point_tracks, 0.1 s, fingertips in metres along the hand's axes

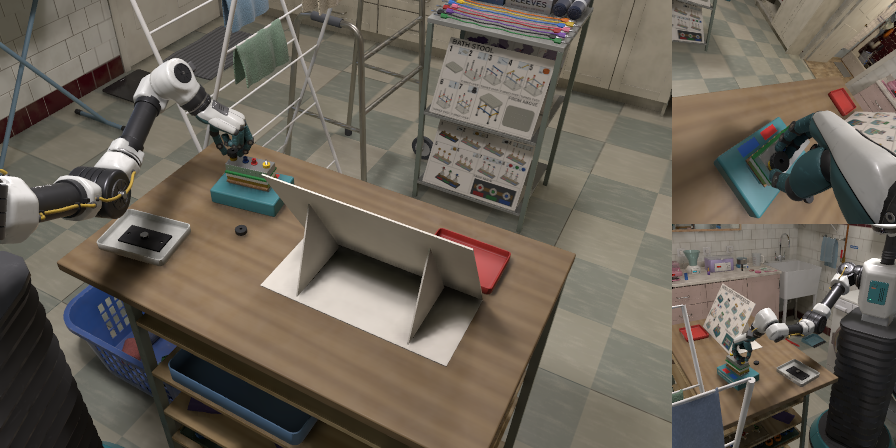R -244 -174 1535, 0 76 65, 100 -3 3, 21, tips 15 29 124, 24 66 125, 6 65 124, -10 40 65, -21 39 58. Base. Camera 993, -1 -76 -65
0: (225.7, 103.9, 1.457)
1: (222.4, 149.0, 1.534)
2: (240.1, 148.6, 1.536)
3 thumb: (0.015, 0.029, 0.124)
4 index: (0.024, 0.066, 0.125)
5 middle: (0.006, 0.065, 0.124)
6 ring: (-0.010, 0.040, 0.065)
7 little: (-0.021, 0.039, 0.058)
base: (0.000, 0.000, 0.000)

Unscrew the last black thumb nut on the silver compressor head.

0: (226.1, 103.8, 1.457)
1: (226.4, 150.3, 1.530)
2: (236.9, 147.3, 1.539)
3 thumb: (0.015, 0.032, 0.123)
4 index: (0.024, 0.065, 0.124)
5 middle: (0.006, 0.063, 0.124)
6 ring: (-0.010, 0.040, 0.062)
7 little: (-0.020, 0.039, 0.055)
